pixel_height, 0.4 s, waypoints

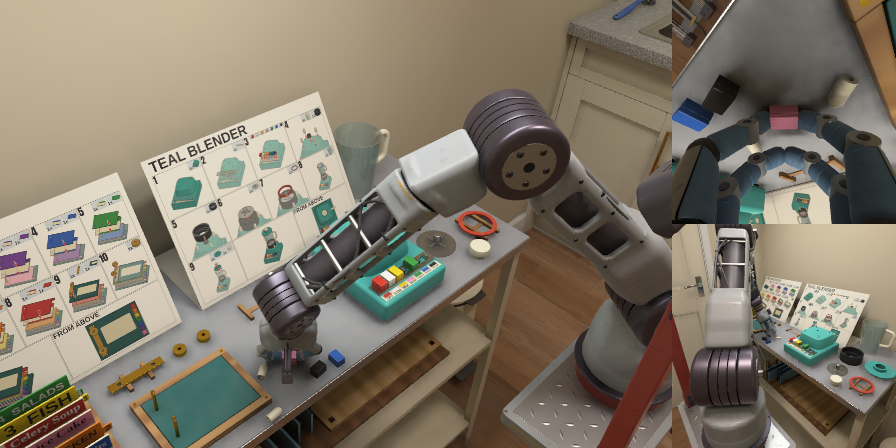R -61 899 757, -3 90 44, -100 0 -6, 20, tips 18 -18 146, 18 19 146, -18 6 142, -18 -6 142. Base. Camera 924, 2 63 77, 100 -2 0

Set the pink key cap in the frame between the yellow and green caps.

R298328056494525516486t500508497i500488496m500502500r500499501 B500500500
